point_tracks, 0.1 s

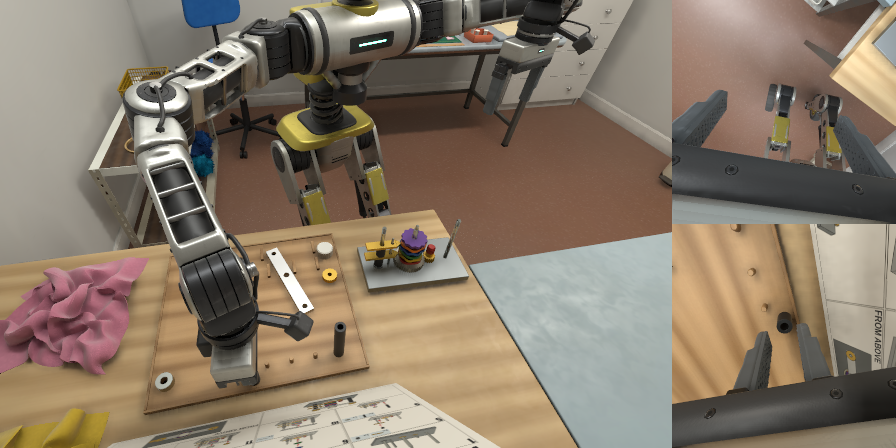R -130 210 507, -2 70 71, 16 70 -69, 27. L 363 -259 719, -2 71 71, -84 37 -40, 110. Base. Camera 571, 2 -71 -71
0: (232.2, 324.9, 0.421)
1: (248.1, 349.1, 0.523)
2: (247.5, 380.8, 0.490)
10: (531.7, 38.1, 0.634)
11: (486.9, 107.5, 0.693)
12: (526.1, 93.5, 0.745)
base: (0.000, 0.000, 0.000)

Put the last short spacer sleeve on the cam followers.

0: (233.7, 326.4, 0.424)
1: (249.0, 350.7, 0.525)
2: (248.5, 382.2, 0.493)
10: (531.7, 38.1, 0.634)
11: (486.9, 107.4, 0.693)
12: (526.1, 93.5, 0.745)
